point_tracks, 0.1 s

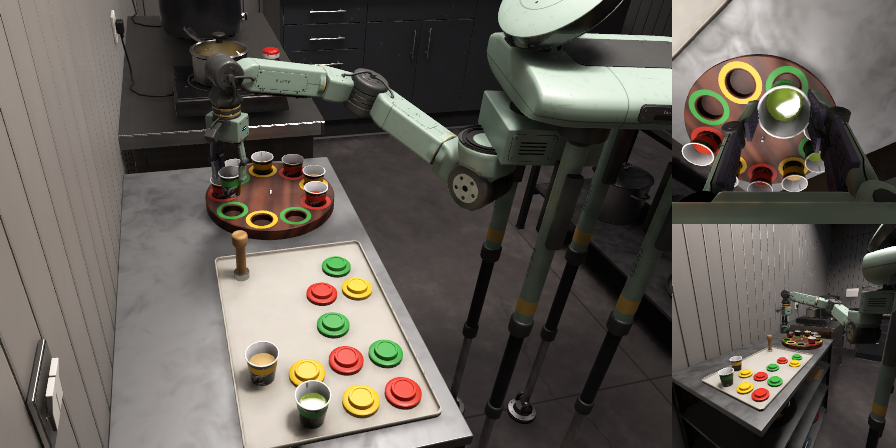R -254 -127 1402, -5 82 57, -94 -23 26, 51. Base. Camera 1657, 5 -82 -57
0: (226.5, 124.3, 1.334)
1: (242.6, 173.3, 1.393)
2: (216.3, 167.1, 1.411)
base: (0.000, 0.000, 0.000)

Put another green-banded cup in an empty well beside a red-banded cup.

0: (226.9, 136.6, 1.360)
1: (242.2, 183.7, 1.421)
2: (217.7, 178.3, 1.436)
